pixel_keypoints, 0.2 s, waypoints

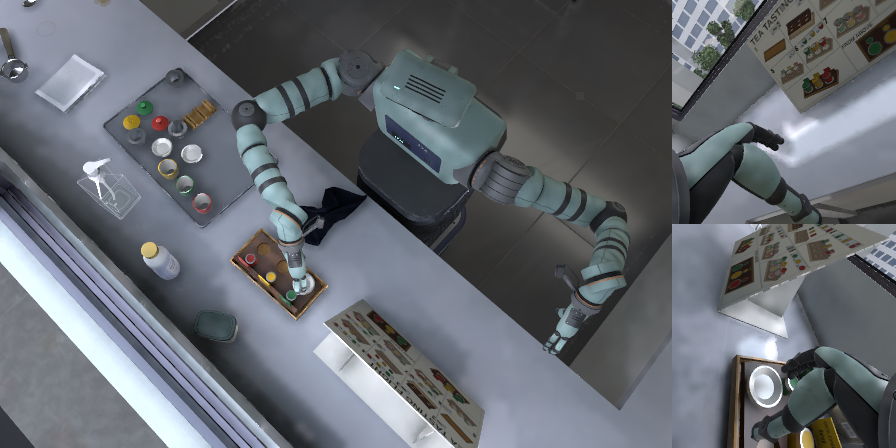R -94 133 1456, -2 34 94, 10 94 -33, 69, tips 13 -2 105, 18 80 105, 3 80 105. L 525 254 1337, -3 33 94, 40 -86 32, 81, tips 13 10 103, 18 -89 104, 3 -89 105. Base. Camera 1479, 2 -34 -94

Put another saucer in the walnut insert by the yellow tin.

R448534506450528506452580505t500498500i500502500m500502500 L736643500720627500709684500 B500500500
